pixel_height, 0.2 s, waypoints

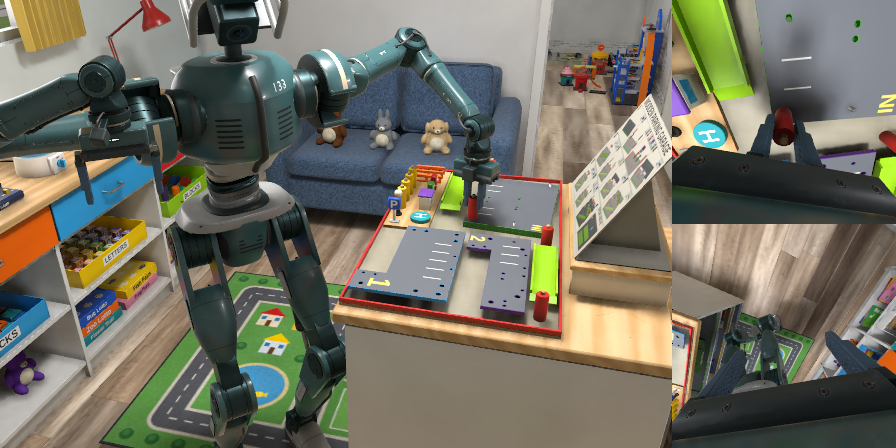R -397 453 1030, -1 100 0, -95 -1 -32, 110. L 345 726 1508, 1 100 -1, 76 -1 -65, 26. Base. Camera 800, -1 46 89, 100 3 0

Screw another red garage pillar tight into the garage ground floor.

R124190347 L473202074500555499492 B500500500
